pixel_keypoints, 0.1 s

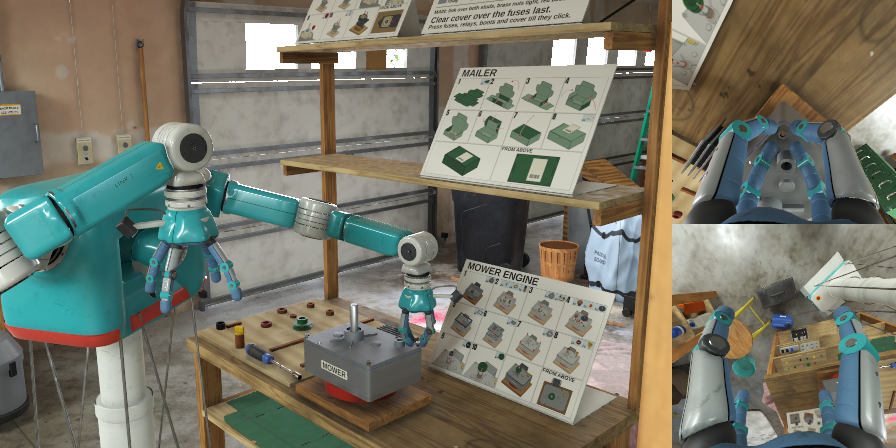R -214 98 1024, 2 98 22, 32 -21 92, 126, tips 0 -73 123, 72 0 123, 0 72 123, -72 0 123. L 185 263 1564, 2 98 21, 58 17 -80, 23, tips 0 18 123, 19 0 123, 0 -18 123, -19 0 123. Base. Camera 751, -2 -98 -21

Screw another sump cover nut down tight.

R351479500i500500500r500500500 L580596500585674502574668498t500499500i499500500m500500500r500500500 B500500500
